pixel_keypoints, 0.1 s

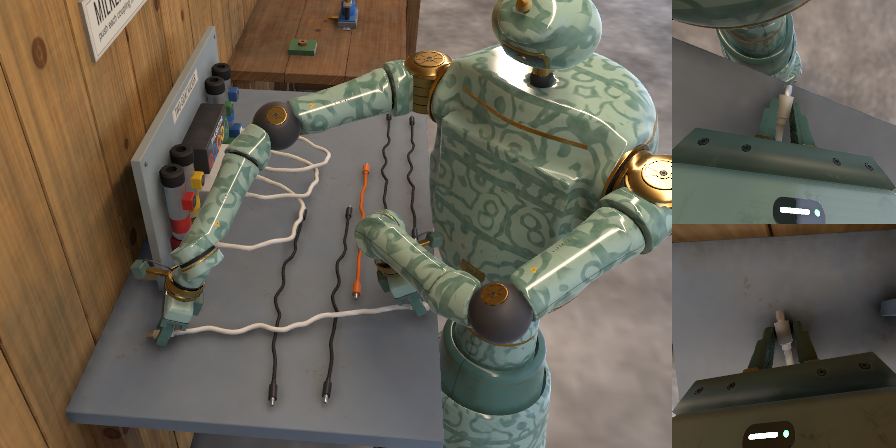R -335 209 1263, -43 73 52, -14 -63 76, 27. L 165 160 1300, 41 69 60, 7 63 -77, 17. Base. Camera 983, 1 -77 -64

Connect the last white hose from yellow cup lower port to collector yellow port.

R346599502326676502328648502 L559560500582625505580614495 B500500500
